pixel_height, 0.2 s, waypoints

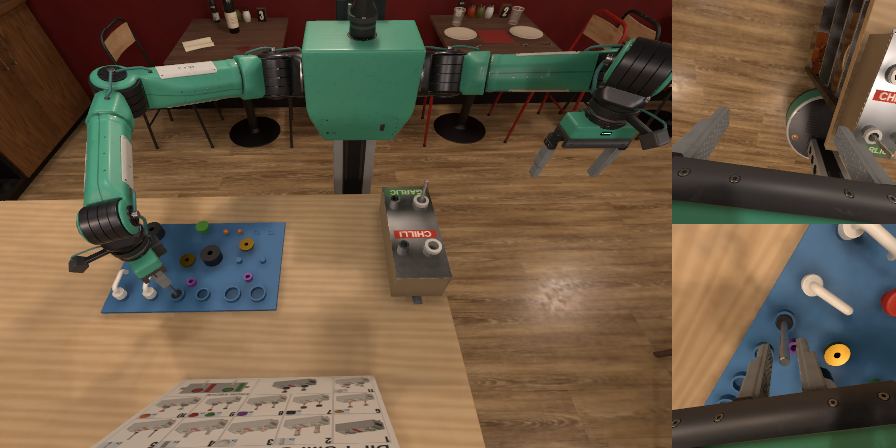R -410 646 352, 0 100 0, -69 0 72, 26. L 466 440 483, 0 100 0, -100 0 0, 110. Base. Camera 758, -1 79 62, 100 1 0

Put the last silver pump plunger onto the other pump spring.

R161276111499500501474 L564169317 B500500500
